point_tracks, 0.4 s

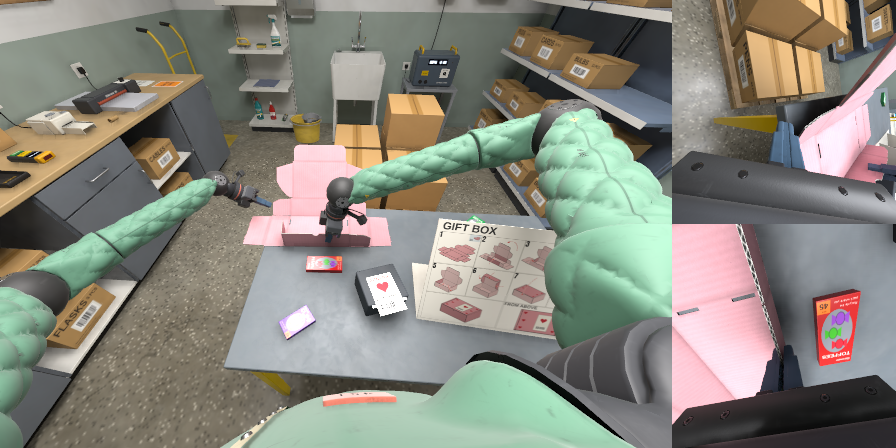R -26 48 797, -21 65 73, -1 74 -67, 3. L -282 -81 948, 68 30 67, 72 -7 -69, 0. Base. Head -13 47. Camera 674, 0 -67 -74
0: (334.6, 213.2, 0.709)
1: (327.6, 234.3, 0.804)
2: (327.4, 239.5, 0.789)
10: (239.1, 192.3, 0.867)
11: (268.2, 203.1, 0.941)
12: (265.7, 203.7, 0.955)
base: (0.000, 0.000, 0.000)
head: (-0.233, 0.821)

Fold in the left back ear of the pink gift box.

0: (334.6, 213.5, 0.710)
1: (327.6, 234.9, 0.804)
2: (327.4, 239.5, 0.790)
10: (245.3, 189.9, 0.840)
11: (274.6, 201.0, 0.915)
12: (271.9, 201.6, 0.929)
base: (0.000, 0.000, 0.001)
